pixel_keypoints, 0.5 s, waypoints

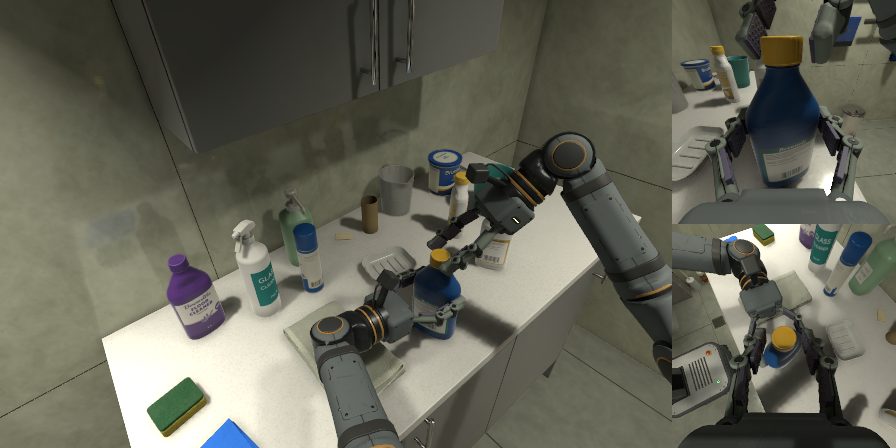R 183 50 636, -66 65 37, -13 -59 80, 48. L 189 117 691, 85 -31 43, 53 48 -70, 81. Camera 631, -8 -79 -60

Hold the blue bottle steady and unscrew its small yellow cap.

R666499417599563503612527489 L550633500620617505585572496
